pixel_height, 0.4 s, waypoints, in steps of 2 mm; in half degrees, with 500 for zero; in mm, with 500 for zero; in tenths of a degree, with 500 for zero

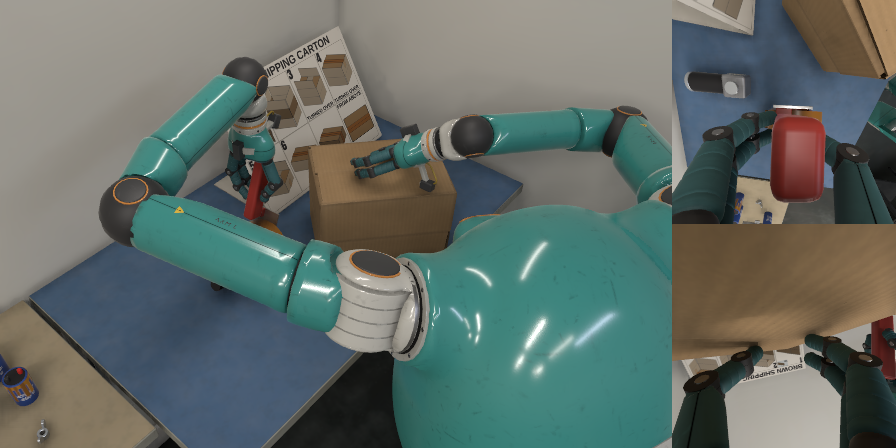R 63 754 976, -73 55 42, -58 -16 -80, 45, tips 0 -32 146, 12 31 147, -12 30 147. L -148 750 878, -1 100 0, 84 1 -54, 17, tips 0 18 145, 12 -16 146, -12 -16 146. Base. Camera 1786, 0 69 73, 100 0 0

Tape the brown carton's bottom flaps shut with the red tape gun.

R367162513499500499499t500500499i500500500m500500500 L254167545501499499485t500484493i500511497m500510496 B500500500
